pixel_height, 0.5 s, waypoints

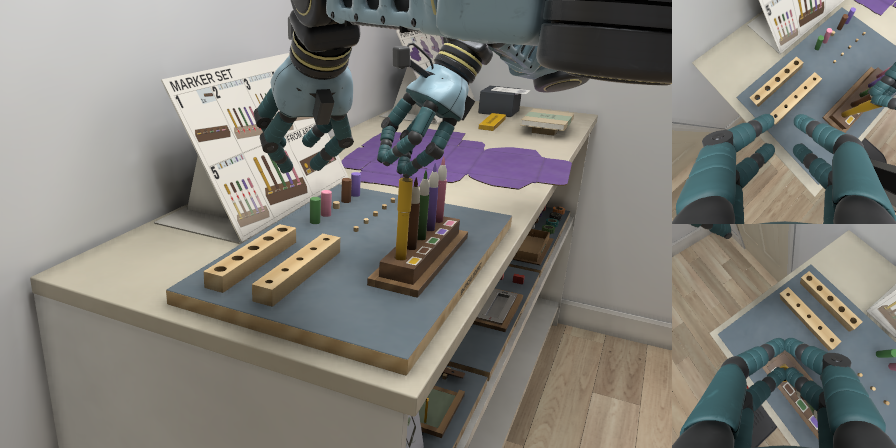R 91 249 863, -50 84 -22, -40 0 92, 0, tips 19 -5 132, 19 7 132, -19 8 131, -19 -5 131. L -38 208 751, -17 84 52, 95 0 32, 19, tips 19 18 131, 19 -18 131, -19 -18 131, -19 18 131. Base. Camera 456, 1 37 93, 100 -3 0

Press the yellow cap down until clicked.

R396169192t500505498i500494497m500495498r500506497 L298148249500500500499i500500500m500500500r500500500 B500500500
